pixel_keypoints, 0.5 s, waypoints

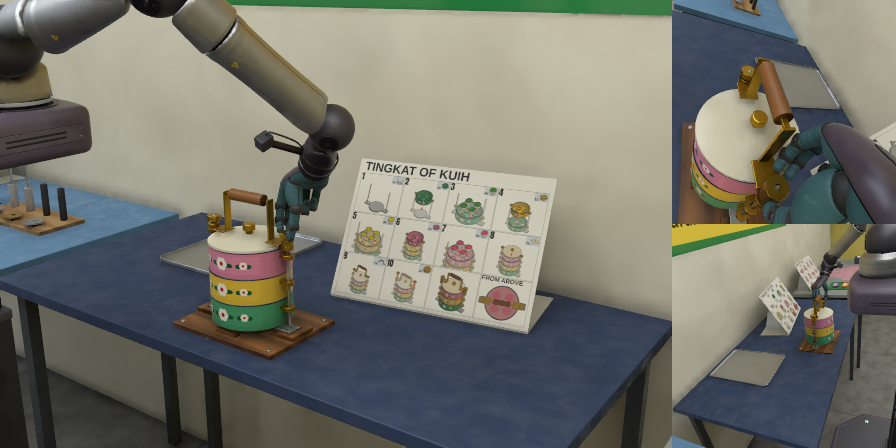R -86 10 1471, -16 96 25, -28 -28 92, 31, tips 15 24 125, 23 70 126, 6 70 126, -10 40 66, -21 39 60. Base. Camera 659, -1 -95 -30

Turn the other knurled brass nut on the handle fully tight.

R461413501454515504449505497t500506500i500494500m500494500r500500500l500500500 B500500500
